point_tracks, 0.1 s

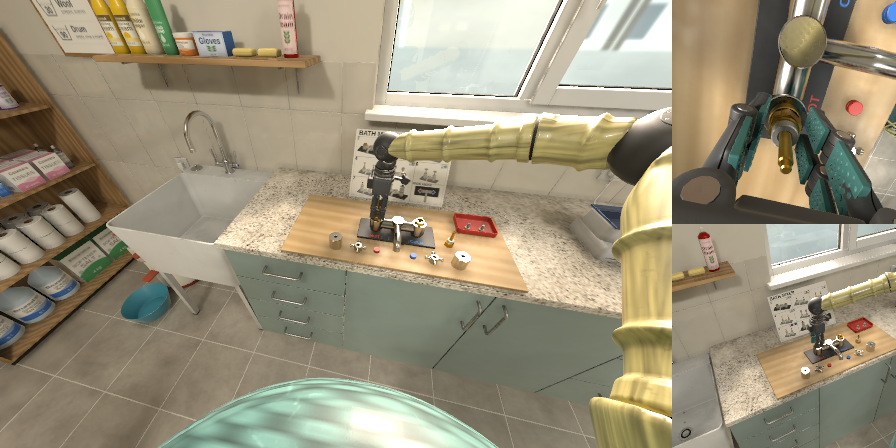R 153 -49 807, 0 75 66, -29 63 -72, 37. Base. Camera 612, 0 -75 -66
0: (382.0, 180.1, 0.727)
1: (378.6, 204.8, 0.827)
2: (376.2, 214.1, 0.786)
base: (0.000, 0.000, 0.000)

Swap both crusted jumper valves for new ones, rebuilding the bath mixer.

0: (381.6, 179.9, 0.727)
1: (377.8, 207.1, 0.815)
2: (376.7, 211.2, 0.797)
